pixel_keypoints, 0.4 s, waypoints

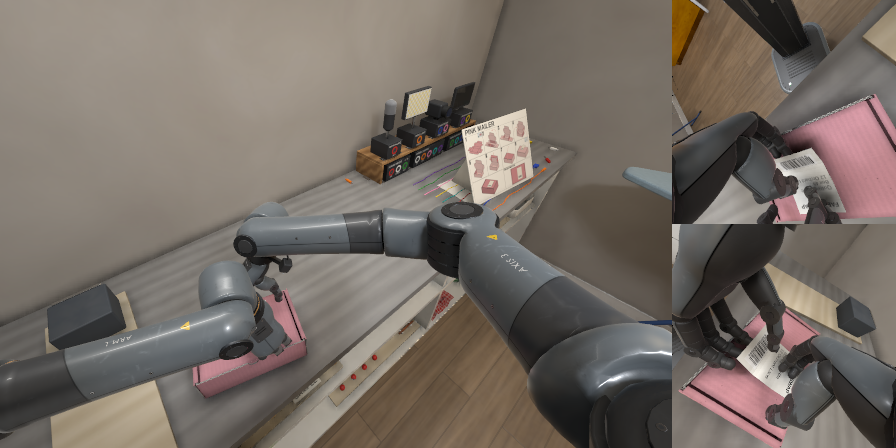R -169 190 671, 27 70 67, -88 46 -13, 51, tips 17 13 123, 27 80 125, 6 81 124, -16 81 121. L -164 229 608, -24 19 95, -60 -80 0, 29, tips 15 -21 123, 25 -60 123, 6 -73 125, -15 -76 121. Base. Camera 1476, 0 -76 -65

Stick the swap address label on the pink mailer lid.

R404581514444609512414635513t500500500i501511500m500511503r500500500 L422677498417647498429671498t500500500i500502499m500500500r500500500 B500500500
